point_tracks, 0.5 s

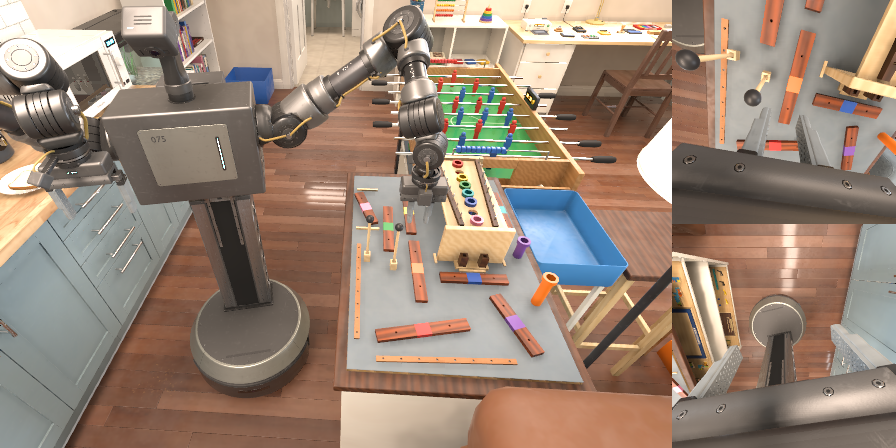R -487 -31 757, 0 74 67, -99 11 -12, 110. L 218 -16 975, 1 74 67, 100 3 -5, 32. Base. Camera 866, 0 -74 -67
0: (72.3, 158.4, 0.677)
1: (133.3, 204.8, 0.765)
2: (66.6, 211.6, 0.749)
10: (423.6, 180.1, 0.895)
11: (426.6, 217.3, 0.974)
12: (407.0, 216.6, 0.976)
base: (0.000, 0.000, 0.000)

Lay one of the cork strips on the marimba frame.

0: (72.2, 158.5, 0.677)
1: (133.3, 204.9, 0.765)
2: (66.5, 211.7, 0.749)
10: (378.4, 199.1, 0.876)
11: (384.9, 235.5, 0.955)
12: (365.1, 234.7, 0.958)
